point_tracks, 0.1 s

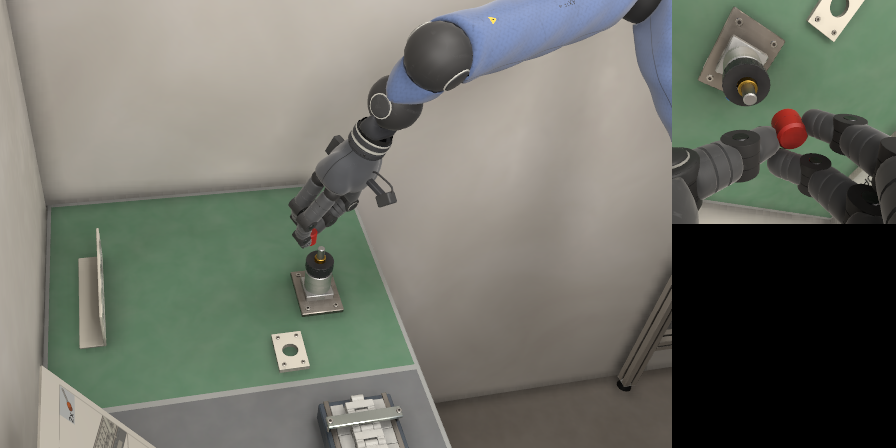R -38 4 1267, -46 65 61, -65 22 -72, 2, tips 0 -14 174, 15 22 179, -15 -1 171. Base. Camera 1007, 9 -74 -66
0: (346.0, 173.0, 1.194)
1: (315.4, 224.0, 1.275)
2: (305.9, 227.0, 1.259)
3: (0.000, -0.014, 0.174)
4: (0.015, 0.022, 0.179)
5: (-0.015, -0.001, 0.171)
base: (0.000, 0.000, 0.000)

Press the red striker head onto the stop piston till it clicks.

0: (357.2, 171.5, 1.210)
1: (326.5, 222.4, 1.290)
2: (318.1, 225.1, 1.275)
3: (0.000, 0.004, 0.166)
4: (0.015, -0.009, 0.165)
5: (-0.015, -0.003, 0.169)
